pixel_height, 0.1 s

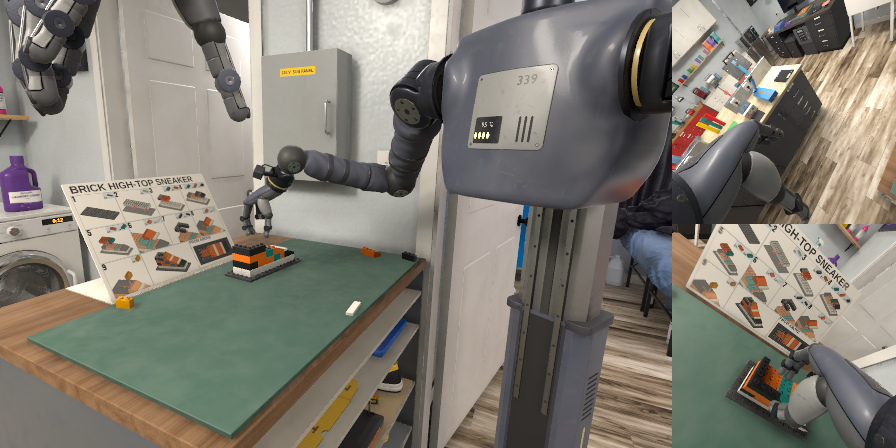R -207 238 1003, 0 100 0, -86 0 52, 38, tips 15 20 124, 24 73 125, 6 73 126, -10 40 66, -22 39 59. L -126 -27 275, 0 100 0, 84 0 55, 96, tips 15 12 123, 21 -106 124, 4 -106 125, -13 -107 122, -28 -104 102. Base. Camera 371, 0 21 98, 100 -2 0

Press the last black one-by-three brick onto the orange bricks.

R262230133500507500489t500506500i500496500m500495500r500500501l500500500 L153099398 B500500500
